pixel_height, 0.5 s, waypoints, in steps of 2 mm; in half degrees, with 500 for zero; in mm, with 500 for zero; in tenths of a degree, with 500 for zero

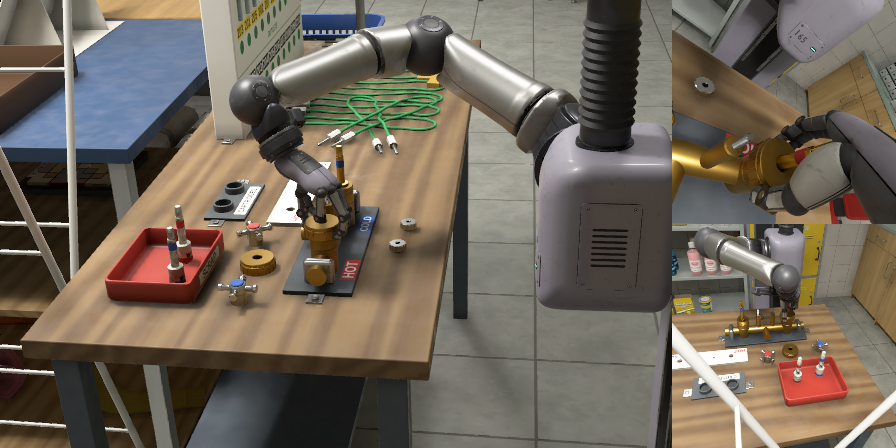R -55 617 1245, 0 100 0, 79 0 -61, 46, tips 12 10 104, 21 68 105, 6 69 105, -9 34 51. Base. Camera 1495, -3 44 90, 100 6 0

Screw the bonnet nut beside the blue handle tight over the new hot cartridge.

R322225439501652500485t503524496i498488498m500488497r500501497 B500500500
